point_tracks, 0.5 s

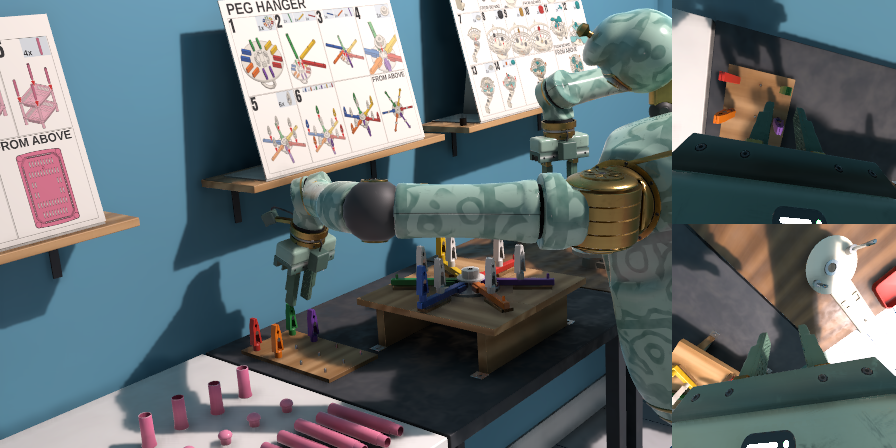R 468 -65 1817, 9 96 26, 97 -14 21, 40. L -69 133 1623, -15 87 47, 69 -24 68, 28. Base. Camera 610, -9 -97 -24
0: (558.0, 134.9, 1.786)
1: (546.0, 193.6, 1.811)
2: (572.2, 189.8, 1.823)
10: (306.3, 238.9, 1.567)
11: (307.0, 290.6, 1.639)
12: (288.3, 298.4, 1.607)
base: (0.000, 0.000, 0.000)

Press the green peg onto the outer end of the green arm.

0: (558.0, 134.9, 1.786)
1: (546.0, 193.7, 1.811)
2: (572.2, 189.8, 1.823)
10: (303.8, 248.0, 1.582)
11: (304.0, 298.7, 1.655)
12: (285.5, 306.5, 1.622)
